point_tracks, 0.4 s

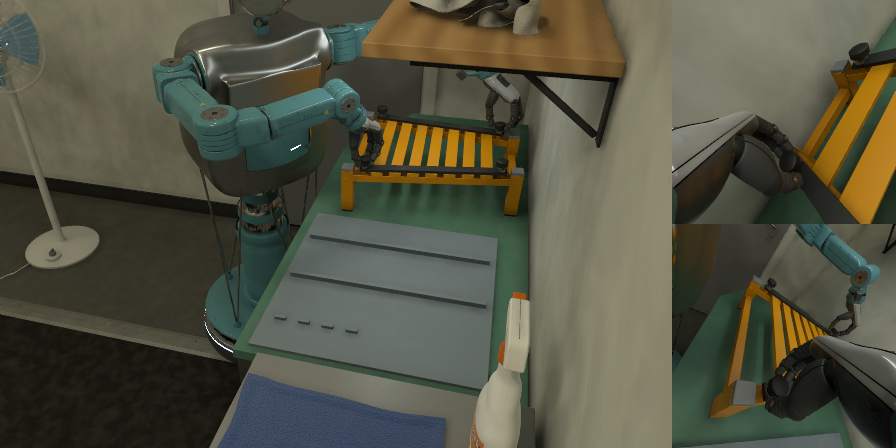R 71 -165 1475, 1 83 56, 69 -41 60, 31, tips 15 23 124, 24 70 125, 6 70 125. L 457 -279 1636, 1 82 57, -85 -29 43, 31, tips 15 -24 124, 24 -69 125, 6 -70 125. Base. Camera 852, -1 -82 -57
0: (364.5, 112.9, 1.407)
1: (356.6, 161.0, 1.460)
2: (370.2, 153.9, 1.490)
3: (0.015, 0.023, 0.124)
4: (0.024, 0.070, 0.125)
5: (0.006, 0.070, 0.125)
10: (506.1, 81.5, 1.568)
11: (490.4, 120.9, 1.647)
12: (508.3, 124.9, 1.625)
13: (0.015, -0.024, 0.124)
14: (0.024, -0.069, 0.125)
15: (0.006, -0.070, 0.125)
base: (0.000, 0.000, 0.000)

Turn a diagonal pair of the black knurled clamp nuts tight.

0: (364.5, 112.9, 1.408)
1: (364.5, 161.2, 1.460)
2: (362.3, 153.6, 1.493)
3: (0.015, 0.029, 0.124)
4: (0.024, 0.064, 0.125)
5: (0.006, 0.065, 0.125)
10: (506.5, 81.2, 1.568)
11: (493.0, 123.6, 1.630)
12: (506.1, 121.6, 1.641)
13: (0.015, -0.029, 0.124)
14: (0.024, -0.064, 0.125)
15: (0.006, -0.066, 0.125)
